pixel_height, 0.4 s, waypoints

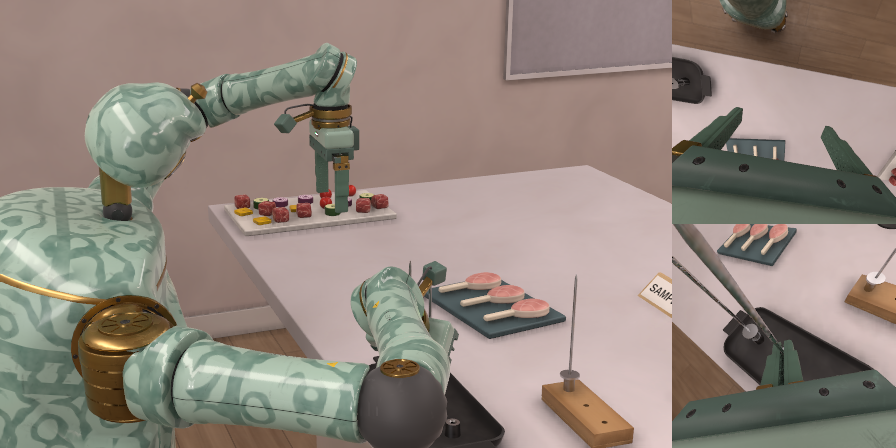R 127 656 1353, 32 70 64, 89 0 -45, 3. L -13 511 1693, 0 100 0, -27 0 96, 110. Base. Camera 734, 0 32 95, 100 1 0

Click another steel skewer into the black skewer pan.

R429370062500500500497 L330194223 B500500500
